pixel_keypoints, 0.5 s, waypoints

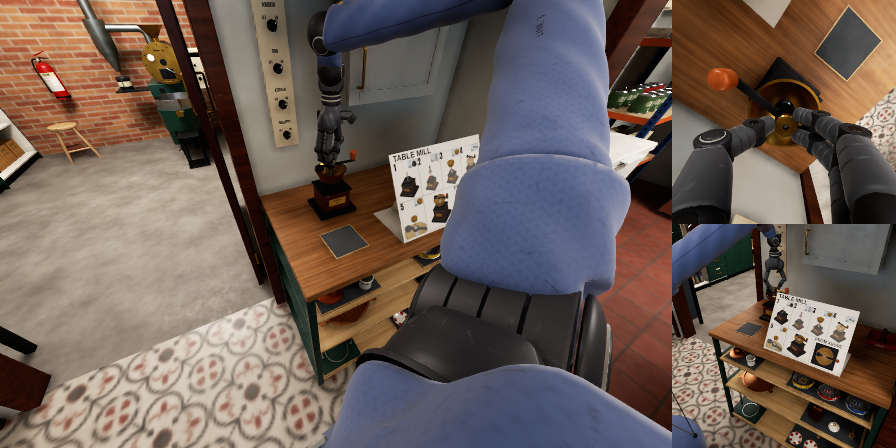R -17 -239 836, -1 76 65, -48 56 -67, 21, tips 0 -22 176, 15 21 177, -15 21 177. Base. Head -46 40. Camera 576, 0 -76 -65

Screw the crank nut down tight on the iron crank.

R494350498498401483490402513t500513495i500491497m500492497 B500500500
